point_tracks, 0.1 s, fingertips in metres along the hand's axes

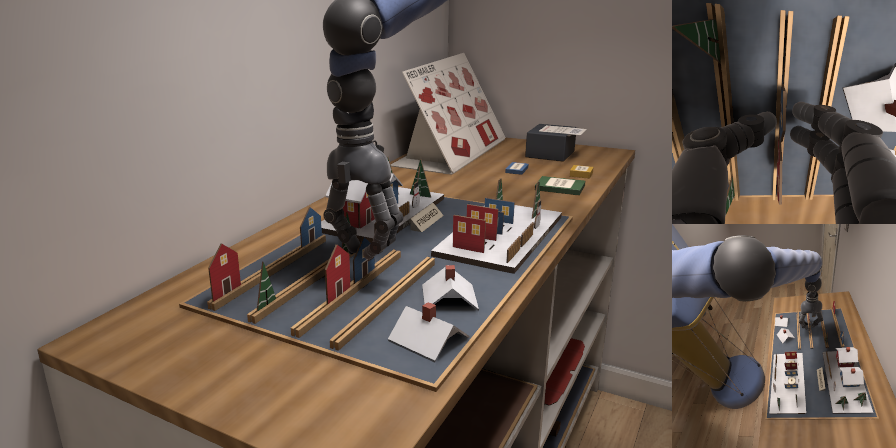R 47 33 1089, 9 94 34, 84 11 -54, 16, tips 0 -20 176, 15 19 178, -15 19 178. Base. Camera 513, -4 -93 -37
0: (357.4, 174.9, 1.049)
1: (353.6, 241.2, 1.099)
2: (371.9, 244.0, 1.079)
3 thumb: (0.000, -0.020, 0.176)
4 index: (0.015, 0.019, 0.178)
5 middle: (-0.015, 0.019, 0.178)
base: (0.000, 0.000, 0.000)

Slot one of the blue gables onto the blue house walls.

0: (357.6, 174.7, 1.049)
1: (354.2, 241.0, 1.099)
2: (371.7, 243.7, 1.080)
3 thumb: (0.000, -0.018, 0.176)
4 index: (0.015, 0.017, 0.178)
5 middle: (-0.015, 0.017, 0.178)
